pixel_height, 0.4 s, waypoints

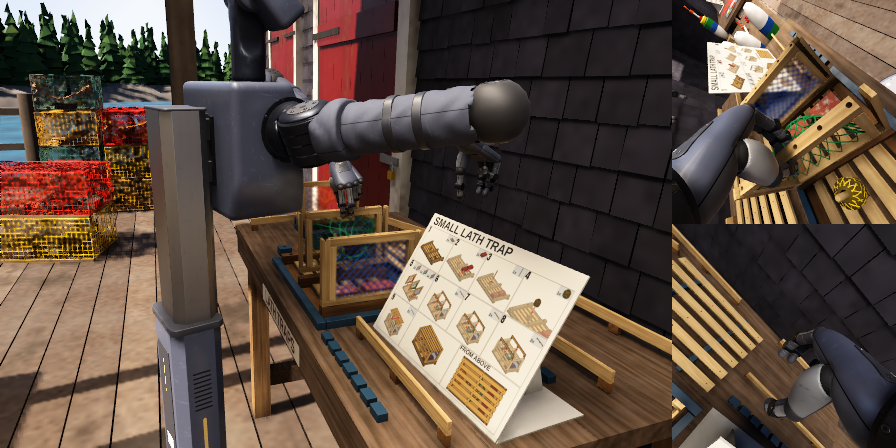R 320 234 1131, -2 100 -1, 83 2 56, 59, tips 15 10 124, 24 84 125, 6 84 125, -10 40 66, -22 39 59. L 28 328 1297, 14 99 9, -31 -4 95, 13, tips 15 -29 125, 24 -57 126, 6 -57 124, -10 -43 56, -22 -41 51. Base. Camera 545, 0 27 96, 100 -2 0

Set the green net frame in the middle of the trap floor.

R471191311500500500501t500500500i500500500m500500500r500500500l500500500 L343214207500499500488t501478493i498512496m500509495r500501500l501500501 B501500500
